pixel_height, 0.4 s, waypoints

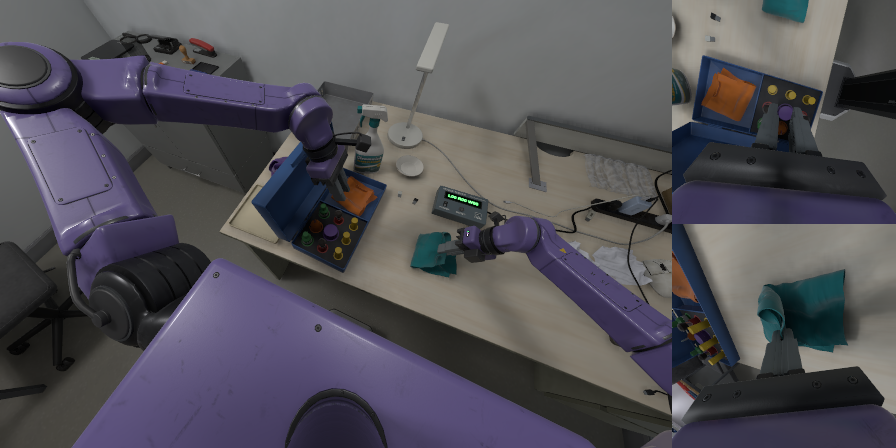R 320 623 245, -45 87 18, 81 49 -33, 3. L 13 455 333, 32 94 -13, -36 0 -93, 19. Base. Head 25 62. Camera 697, 0 88 47, 100 0 0

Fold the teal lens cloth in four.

R450256047509501522497
